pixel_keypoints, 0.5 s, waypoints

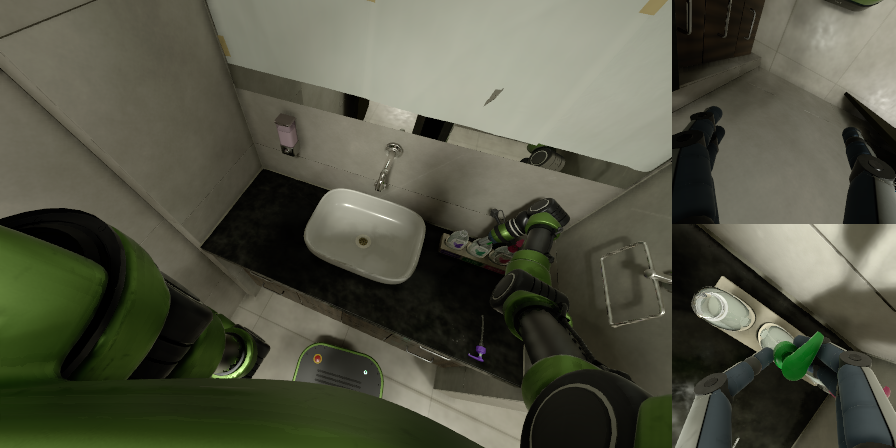R 569 61 920, 13 28 95, 93 -36 -2, 21, tips 0 -19 144, 12 19 146, -12 20 146. L -551 291 799, -17 42 89, -5 90 -43, 126, tips 0 75 145, 12 -74 147, -12 -74 146. Base. Camera 955, 0 -52 -85

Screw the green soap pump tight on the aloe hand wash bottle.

R660505510646522505653523496t500514495i500490497m500487496 L312626500i500500500m500499500 B500500500
